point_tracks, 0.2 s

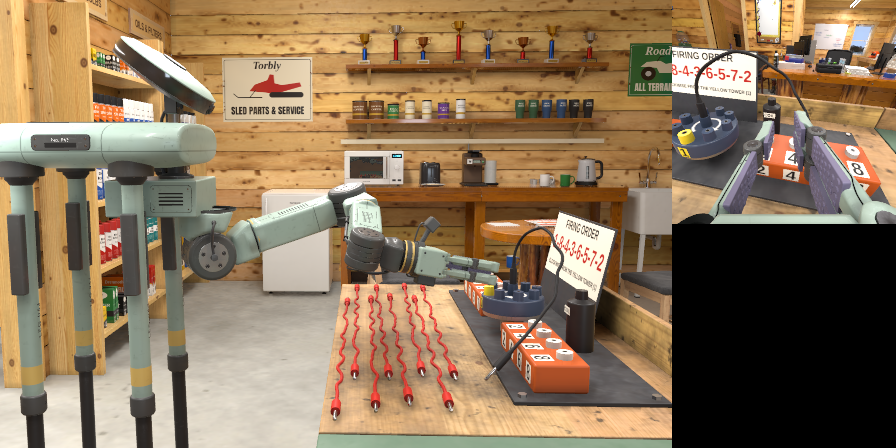R 294 93 1267, 97 18 13, 12 7 -99, 24. Base. Camera 432, 0 -99 -12
0: (426.0, 259.7, 1.251)
1: (480.4, 268.8, 1.289)
2: (488.1, 272.1, 1.245)
base: (0.000, 0.000, 0.000)

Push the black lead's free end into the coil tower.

0: (435.4, 254.6, 1.200)
1: (479.9, 276.1, 1.260)
2: (492.5, 278.8, 1.219)
